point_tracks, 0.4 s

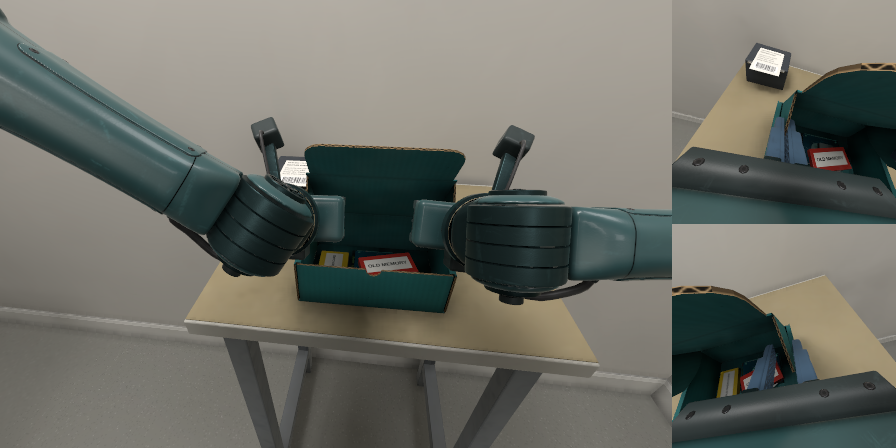R 149 -3 426, 12 -7 99, 99 12 -11, 24. L -39 -16 443, 8 -8 99, 100 3 -8, 2. Base. Camera 377, 0 -81 -58
0: (473.7, 228.8, 0.307)
1: (429.0, 218.9, 0.428)
2: (462.8, 222.8, 0.423)
10: (287.6, 217.1, 0.324)
11: (315.2, 212.1, 0.443)
12: (299.5, 211.6, 0.444)
base: (0.000, 0.000, 0.000)

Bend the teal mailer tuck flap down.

0: (495.9, 210.9, 0.269)
1: (438.3, 207.3, 0.390)
2: (475.1, 212.4, 0.386)
10: (287.9, 216.7, 0.325)
11: (314.7, 212.4, 0.443)
12: (300.7, 212.0, 0.445)
